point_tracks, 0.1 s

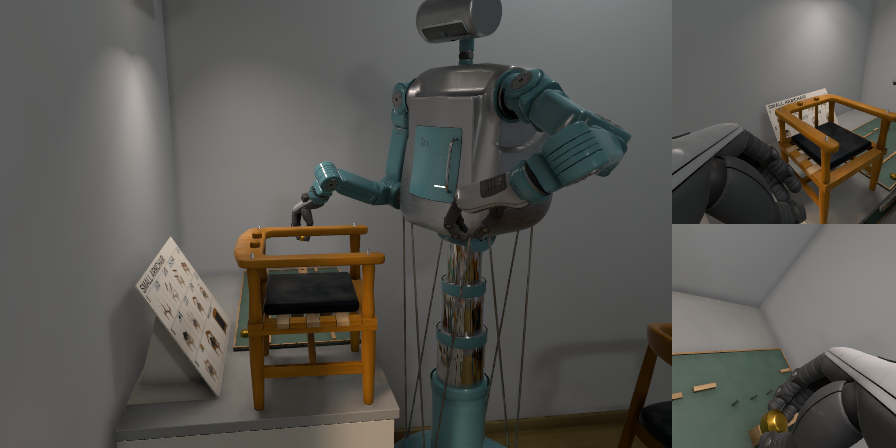R -101 37 1718, 1 97 23, -64 -17 75, 18, tips 15 30 124, 24 62 125, 7 63 126. L 223 12 907, 3 64 77, 99 8 -10, 8, tips 15 -35 124, 24 -58 125, 6 -59 125. Base. Camera 1387, -1 -98 -22
0: (301.8, 197.0, 1.691)
1: (306.3, 236.0, 1.704)
2: (299.1, 233.8, 1.732)
3: (0.015, 0.030, 0.124)
4: (0.024, 0.062, 0.125)
5: (0.007, 0.063, 0.126)
10: (483.2, 179.1, 0.815)
11: (478.9, 231.1, 0.906)
12: (461.5, 229.8, 0.908)
13: (0.015, -0.035, 0.124)
14: (0.024, -0.058, 0.125)
15: (0.006, -0.059, 0.125)
base: (0.000, 0.000, 0.000)

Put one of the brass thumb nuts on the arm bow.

0: (297.0, 189.8, 1.639)
1: (300.6, 229.6, 1.658)
2: (295.3, 228.4, 1.674)
3: (0.016, 0.043, 0.120)
4: (0.023, 0.056, 0.123)
5: (0.006, 0.056, 0.123)
10: (483.2, 179.0, 0.815)
11: (478.9, 231.0, 0.905)
12: (461.5, 229.7, 0.908)
